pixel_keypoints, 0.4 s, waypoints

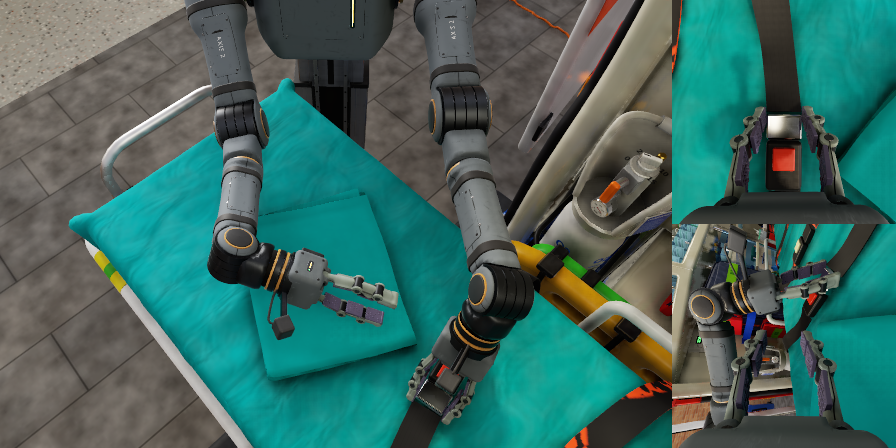R 64 124 758, 93 35 10, -30 59 75, 46. L 149 270 776, -28 79 54, -83 -48 28, 48. Camera 1937, -1 -49 -87

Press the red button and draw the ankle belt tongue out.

R467583500 L628686503579746502612778505
